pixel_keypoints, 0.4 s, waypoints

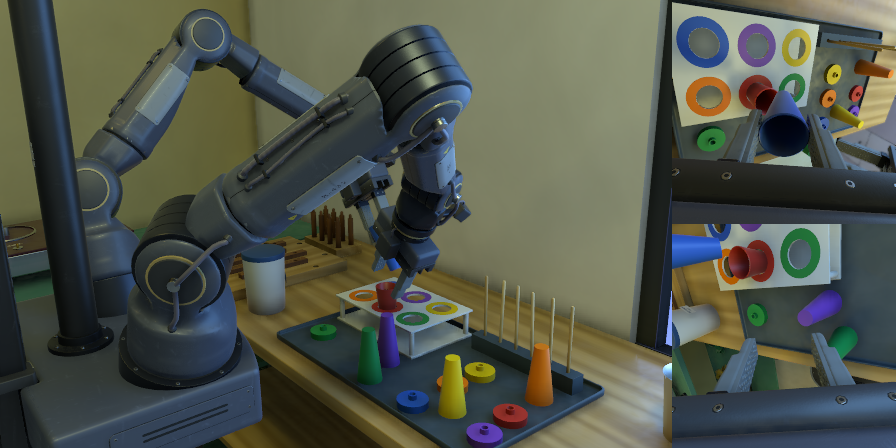R 88 90 1149, -23 68 70, 48 70 -53, 52. L 88 15 1309, 34 93 -17, 48 -32 -82, 42. Base. Camera 1380, -4 -96 -28

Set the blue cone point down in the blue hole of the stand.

R554495552536580523563606510 L547420509562512544543507539 B500500500
